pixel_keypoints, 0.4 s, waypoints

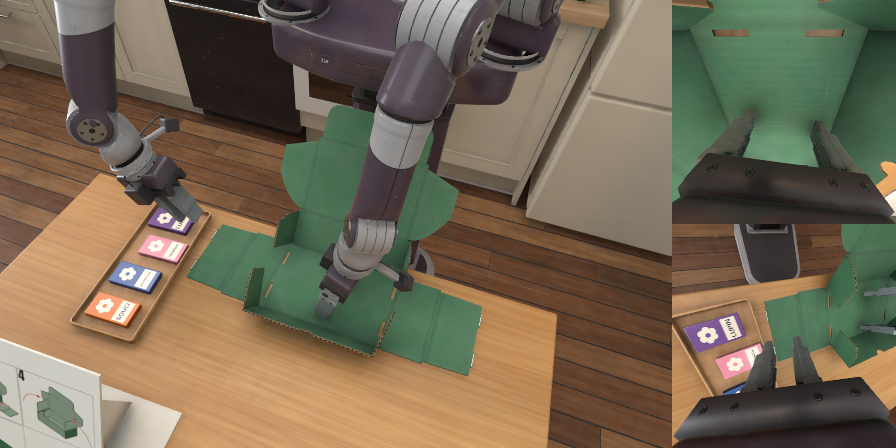R -268 -20 825, 38 59 71, 87 2 -49, 26. L 0 123 831, -22 51 83, -51 66 -55, 79. Base. Camera 741, 1 -63 -78

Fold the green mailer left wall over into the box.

R331460561340508566363520582 L515559508484635505512571508 B500500500
